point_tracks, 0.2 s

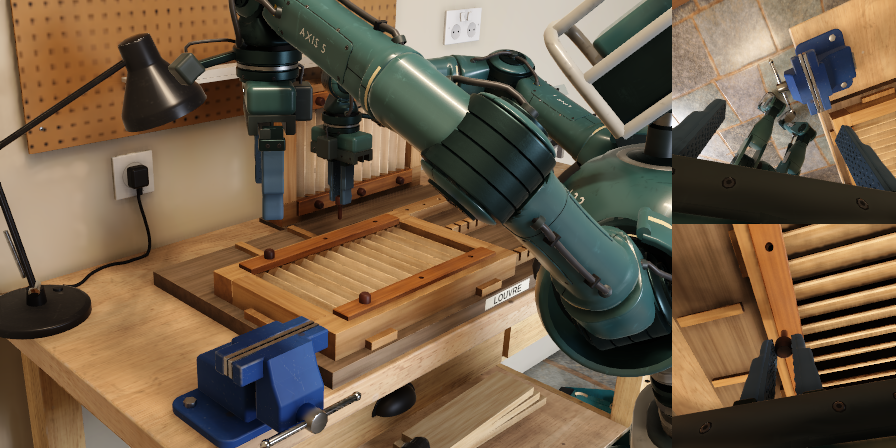R 8 -51 1447, -1 93 36, 69 26 -67, 16. L -73 -38 864, -2 93 35, -15 -35 92, 110. Base. Camera 621, 2 -93 -36
0: (340.4, 129.3, 1.405)
1: (332.5, 192.0, 1.460)
2: (346.6, 196.9, 1.435)
10: (266.6, 76.0, 0.821)
11: (263.2, 170.1, 0.924)
12: (272.2, 208.3, 0.804)
base: (0.000, 0.000, 0.000)

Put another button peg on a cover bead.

0: (328.4, 138.8, 1.382)
1: (323.6, 203.3, 1.431)
2: (331.5, 206.2, 1.417)
